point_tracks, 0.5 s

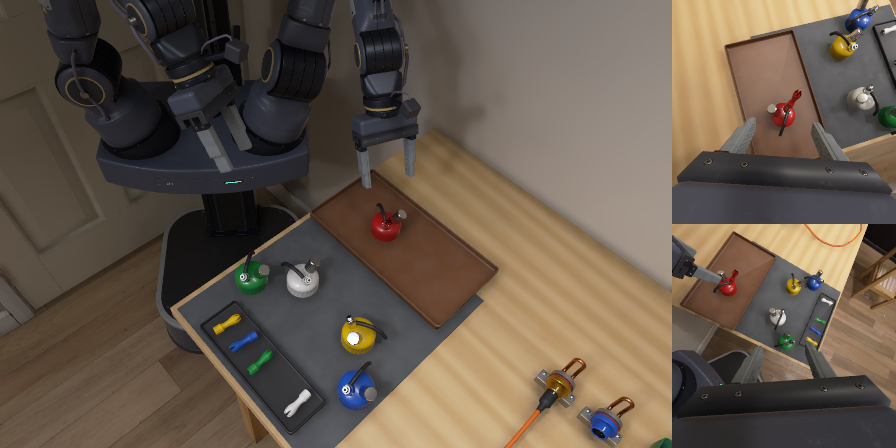R -158 -111 803, 34 80 50, -27 59 -76, 60. L 98 -92 971, 11 88 47, -92 27 -28, 80. Camera 855, 6 -60 -80
0: (196.5, 79.6, 0.743)
1: (243.5, 139.8, 0.833)
2: (221.8, 164.9, 0.773)
10: (382.8, 111.6, 0.915)
11: (363.2, 180.5, 0.957)
12: (410.7, 167.7, 0.985)

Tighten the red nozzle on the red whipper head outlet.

done
